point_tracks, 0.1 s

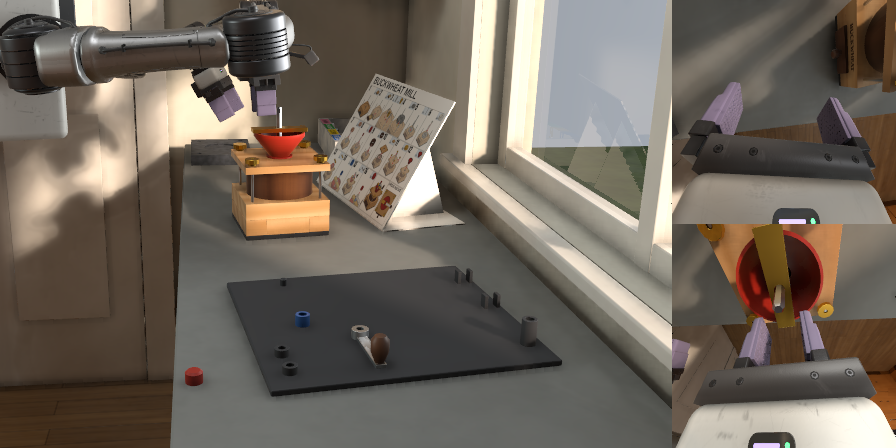R -145 -234 1786, 3 95 31, 28 29 -92, 38. L -242 -260 2036, 48 85 21, -10 29 -95, 94. Base. Camera 563, 2 -95 -30
0: (259.5, 45.6, 1.749)
1: (259.9, 103.9, 1.813)
2: (265.7, 108.8, 1.760)
10: (202.4, 62.2, 2.011)
11: (223.6, 113.3, 1.982)
12: (234.2, 105.0, 2.090)
base: (0.000, 0.000, 0.000)

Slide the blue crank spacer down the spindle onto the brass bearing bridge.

0: (259.6, 29.9, 1.732)
1: (259.5, 89.0, 1.799)
2: (266.2, 94.0, 1.740)
10: (202.3, 62.0, 2.011)
11: (223.5, 113.2, 1.982)
12: (234.2, 104.9, 2.090)
